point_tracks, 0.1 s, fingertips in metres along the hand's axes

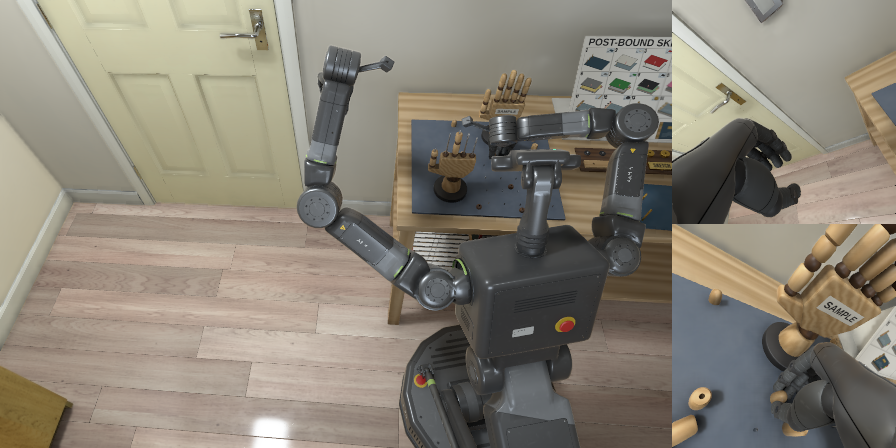R 488 -221 1466, 4 56 83, 48 -73 48, 9, tips 13 34 125, 21 59 127, 4 57 127, -13 70 122, -28 72 110. L 18 -305 1194, 4 56 83, 16 81 -56, 29, tips 15 -25 124, 21 -69 125, 4 -69 125, -12 -70 122, -28 -72 109. Base. Camera 1917, -4 -56 -83
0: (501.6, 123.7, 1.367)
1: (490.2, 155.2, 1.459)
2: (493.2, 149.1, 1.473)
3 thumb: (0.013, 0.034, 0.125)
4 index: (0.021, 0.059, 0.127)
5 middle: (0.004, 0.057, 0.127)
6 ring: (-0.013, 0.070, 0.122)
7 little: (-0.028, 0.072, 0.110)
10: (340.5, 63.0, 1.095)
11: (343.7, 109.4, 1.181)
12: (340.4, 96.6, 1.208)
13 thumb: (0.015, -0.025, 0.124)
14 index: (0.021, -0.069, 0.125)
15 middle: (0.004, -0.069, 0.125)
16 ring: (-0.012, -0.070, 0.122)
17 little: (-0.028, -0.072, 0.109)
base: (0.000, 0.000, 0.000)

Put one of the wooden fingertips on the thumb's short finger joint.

0: (502.3, 121.4, 1.360)
1: (491.3, 152.2, 1.454)
2: (493.4, 148.0, 1.463)
3 thumb: (0.012, 0.044, 0.122)
4 index: (0.021, 0.056, 0.126)
5 middle: (0.004, 0.052, 0.125)
7 little: (-0.028, 0.072, 0.109)
10: (340.5, 63.0, 1.095)
11: (343.7, 109.4, 1.181)
12: (340.4, 96.5, 1.208)
